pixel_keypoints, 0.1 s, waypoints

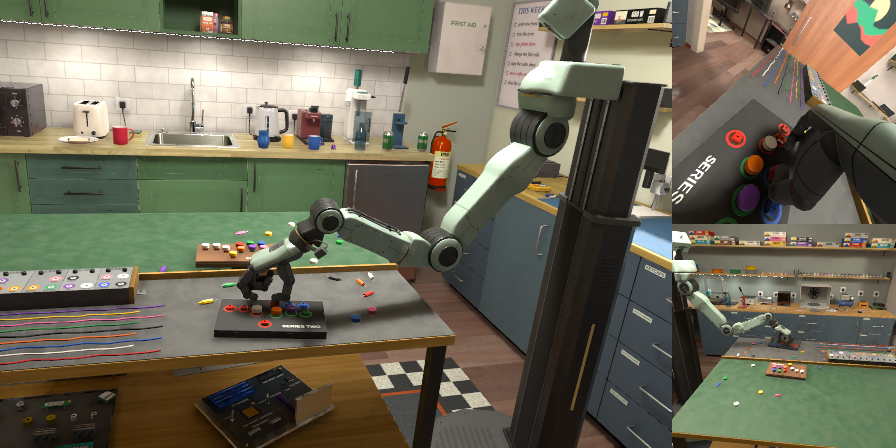R -175 189 1274, -14 94 30, -99 -11 -13, 16, tips 22 32 127, 23 82 130, 8 52 89, -14 49 79. Base. Camera 630, 7 -95 -31

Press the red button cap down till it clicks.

R433561506437629507420627507t501498501i500500501m500500500r500500499 B500500500
